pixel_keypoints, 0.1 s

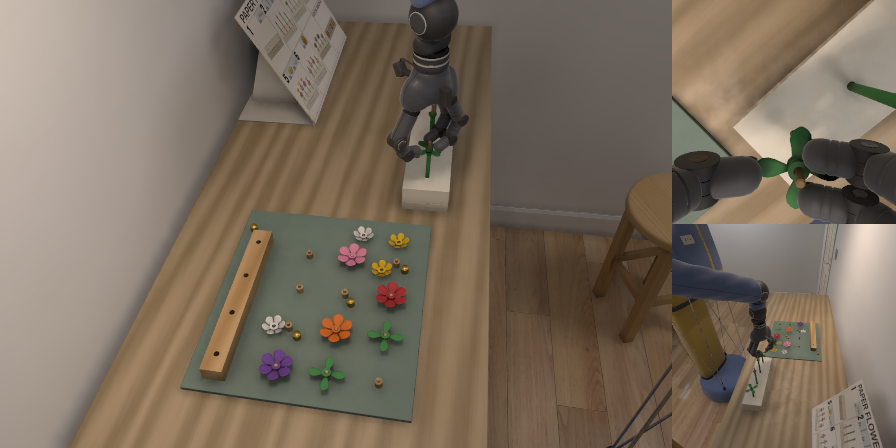R 168 -138 1096, 6 71 70, 83 -43 36, 23, tips 0 -25 159, 15 20 160, -15 20 160. Base. Camera 817, -6 -70 -71

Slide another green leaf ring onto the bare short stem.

R591310502582396504593387500t500502499i500497499m500498499 B500500500
